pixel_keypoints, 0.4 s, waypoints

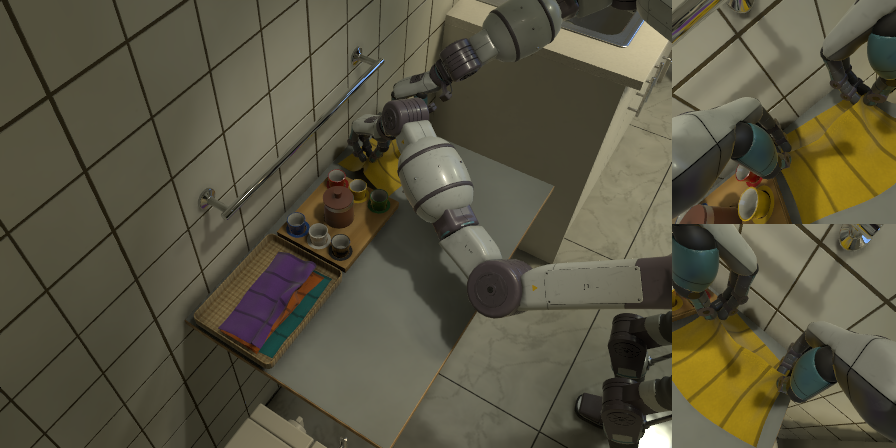R 199 -286 1780, 3 62 78, -91 -31 27, 0, tips 22 50 151, 30 70 154, 6 69 154. L 91 -180 1693, 1 62 78, 72 54 -44, 0, tips 22 -51 151, 30 -69 153, 6 -71 153. Base. Camera 1278, -2 -63 -78

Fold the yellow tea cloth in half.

R573298504t500501500i500498499m500501500 L535351505537404504530397506t500501500i500501500m500499500 B500500500
